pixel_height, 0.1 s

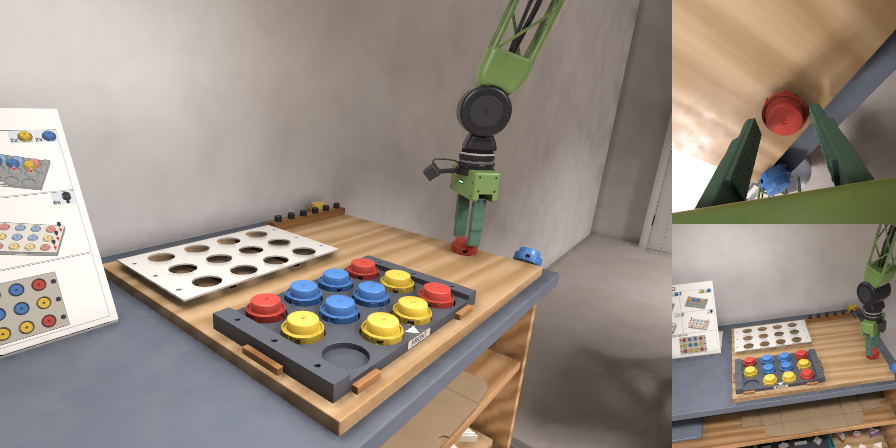R 266 255 827, 0 100 0, -13 0 99, 54. Base. Camera 301, 1 28 96, 100 -5 0

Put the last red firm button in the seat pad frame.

R464241039500500500500 B500500500
